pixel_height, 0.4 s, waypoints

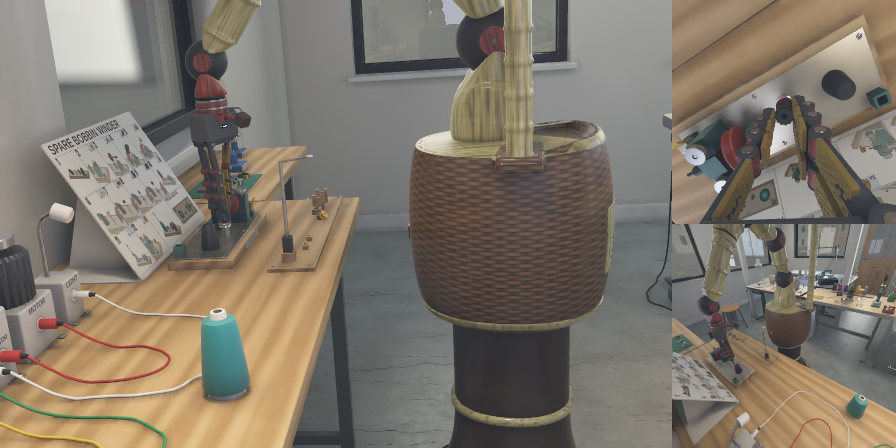R -259 369 1530, 0 100 0, -55 0 -84, 19. Base. Camera 471, -2 28 96, 100 7 0

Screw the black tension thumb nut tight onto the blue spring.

R222201096500500500493 B500500500
